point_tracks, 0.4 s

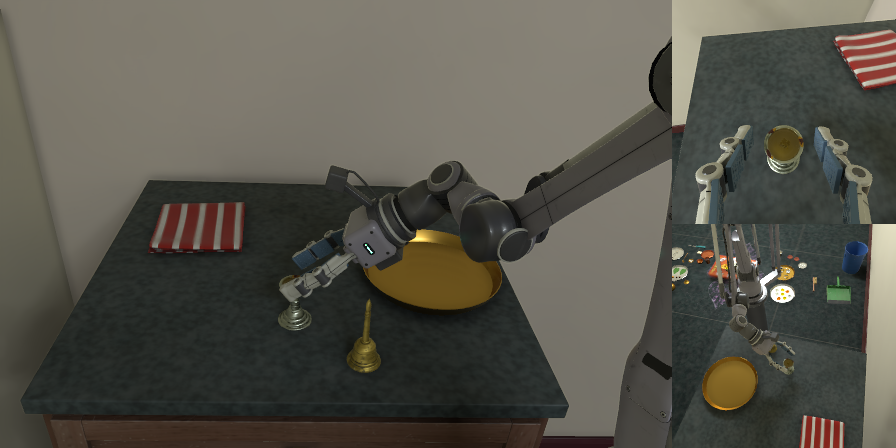R -49 66 763, -79 46 40, 15 -49 86, 63. Camera 531, 4 -86 -51
0: (371.1, 231.5, 0.715)
1: (292.1, 290.3, 0.727)
2: (304.9, 255.4, 0.799)

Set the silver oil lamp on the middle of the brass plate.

0: (367.3, 241.4, 0.723)
1: (290.0, 300.1, 0.736)
2: (302.8, 264.7, 0.808)
